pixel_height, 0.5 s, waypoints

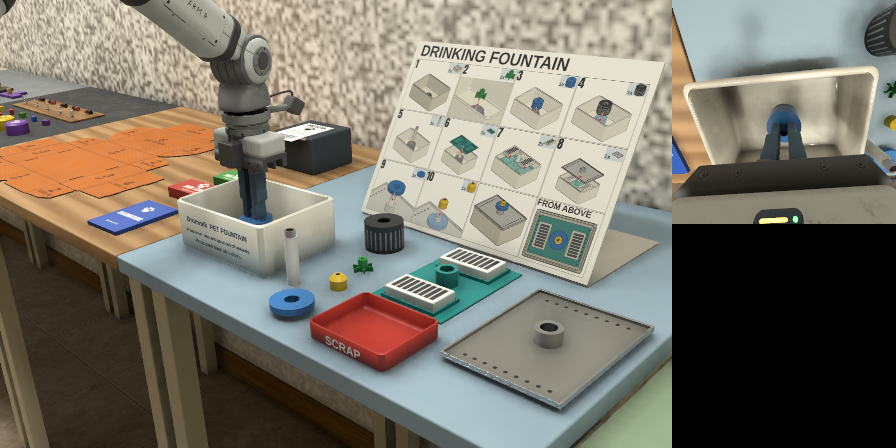R -144 384 1050, -1 100 0, 72 1 -69, 10. Camera 444, -2 37 93, 100 6 0

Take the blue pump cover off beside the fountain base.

R251164130500500500490
